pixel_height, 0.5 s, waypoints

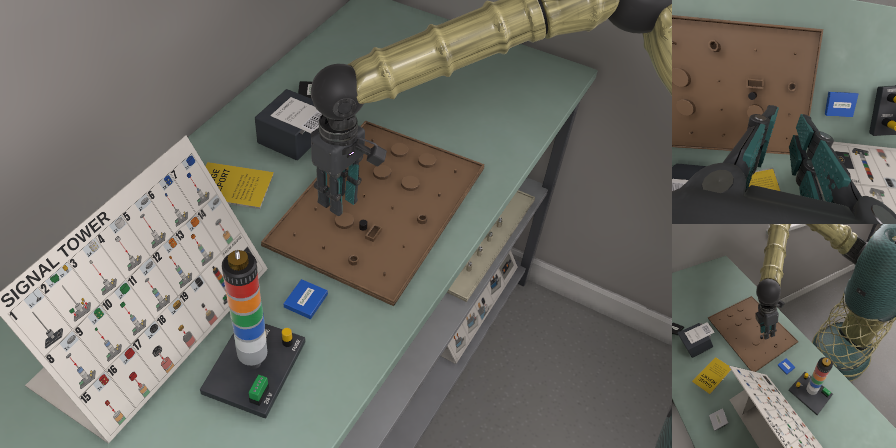R 0 972 960, -1 100 0, -68 -1 -74, 27. Base. Camera 1122, 0 74 68, 100 0 0

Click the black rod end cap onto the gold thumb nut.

R357201075500481499500 B500500500
